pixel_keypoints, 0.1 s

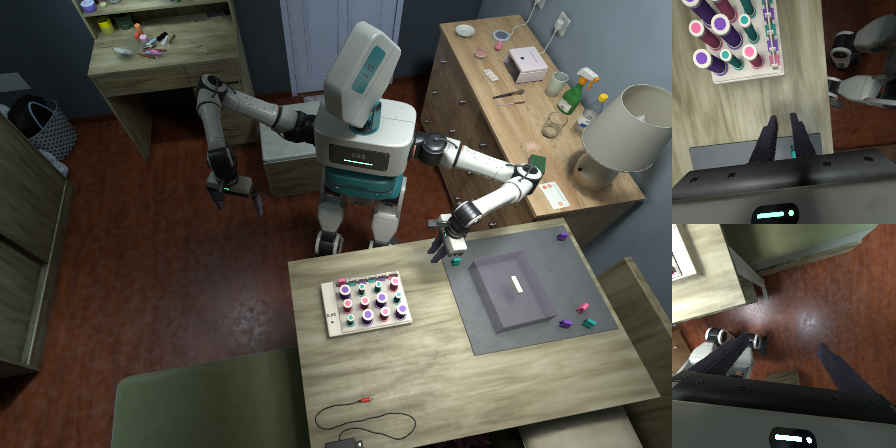R -322 -50 1334, 1 50 86, -98 -18 12, 128. L 333 108 1356, -18 53 83, -19 -85 50, 24. Base. Camera 1375, -1 -50 -86

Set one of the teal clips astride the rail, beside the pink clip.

R396446500425482500384471500 L623517511606534510611551510 B500500500
